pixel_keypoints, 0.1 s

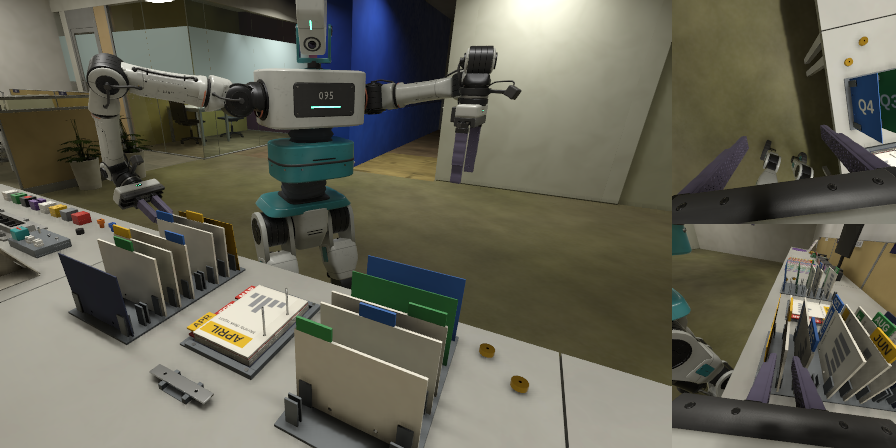R -480 1 1019, 74 65 -17, -47 32 -82, 27. L 324 -131 894, -1 93 38, -53 31 -79, 128. Base. Camera 512, 1 -93 -38

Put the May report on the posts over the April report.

R313471501346506501332514501 L632349500 B500500500
